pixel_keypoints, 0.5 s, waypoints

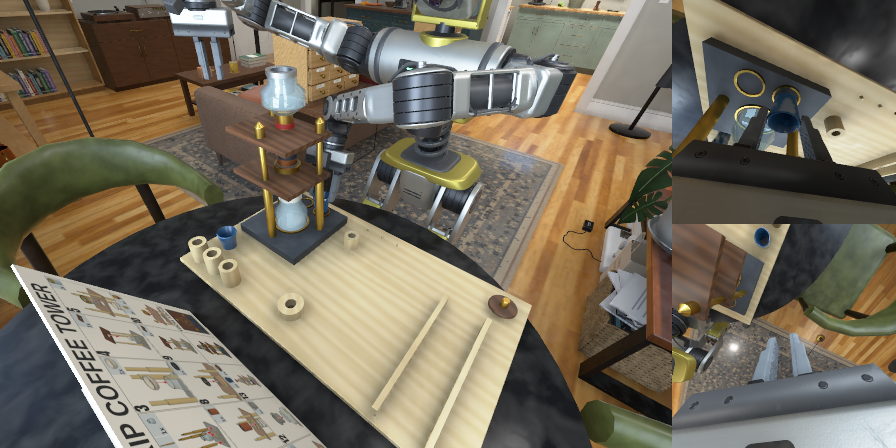R -274 -337 691, -4 77 64, -100 -1 -5, 17. L -35 -78 803, -20 91 36, 88 33 -34, 45. Base. Camera 1296, 4 -77 -64

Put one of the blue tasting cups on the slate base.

R364177500 L494392511495464512477456508 B499500500
